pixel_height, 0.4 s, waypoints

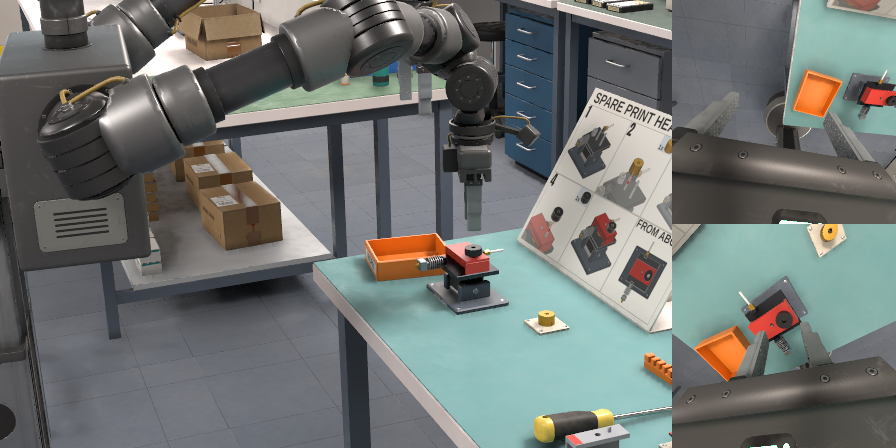R 184 570 1619, 0 100 0, -3 0 -100, 42. L 117 452 1908, 0 100 0, 21 0 -98, 110. Camera 712, -2 33 94, 100 5 0

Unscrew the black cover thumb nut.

R472243098 L414099260
